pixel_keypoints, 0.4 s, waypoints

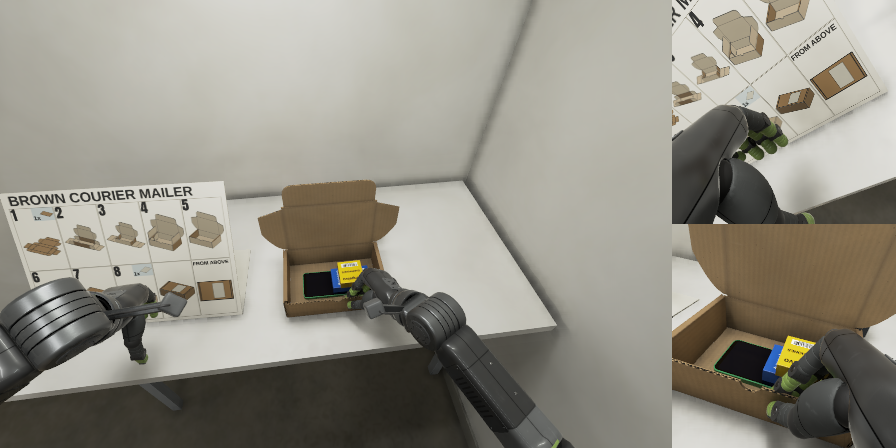R 34 164 690, -52 52 68, -9 -83 55, 0, tips 15 38 125, 21 52 126, 4 53 125, -12 52 122, -28 52 109. L -319 184 535, -9 77 64, 28 63 -72, 70, tips 15 -5 124, 21 -89 125, 4 -90 125, -12 -90 121, -28 -92 108. Base. Head -7 46. Camera 661, 0 -70 -72

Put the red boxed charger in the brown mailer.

R569606453531644459530630459t503531485i499484493m501496496r501496498l501498500 L286594498306696502314630495t500500500i500500500m500500500r500500500l500500500 B500500500 E500500
